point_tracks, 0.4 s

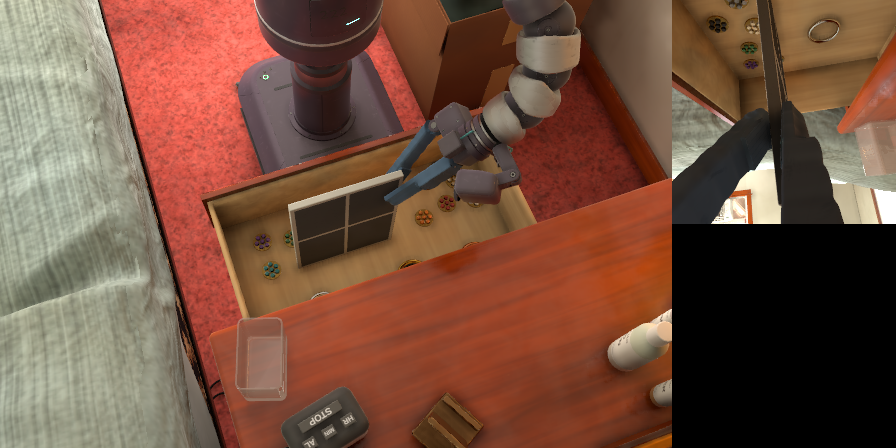R 103 -52 1246, -71 48 52, 33 87 -36, 11. Camera 1364, 0 -38 -92
0: (446.7, 157.7, 1.183)
1: (390.0, 186.0, 1.251)
2: (396.2, 201.1, 1.240)

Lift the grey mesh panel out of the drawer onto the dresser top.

0: (454.7, 136.2, 1.119)
1: (393.3, 168.0, 1.183)
2: (399.5, 181.6, 1.175)
